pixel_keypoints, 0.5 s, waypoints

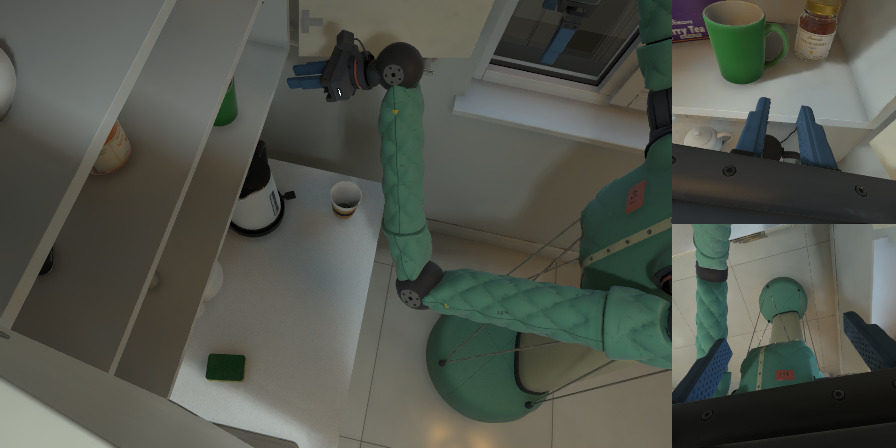R 340 -311 790, -6 42 90, 21 -88 43, 110. L -77 -291 986, -92 -4 39, 26 -81 53, 28. Camera 1353, 7 -42 -90

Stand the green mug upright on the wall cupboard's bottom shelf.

done
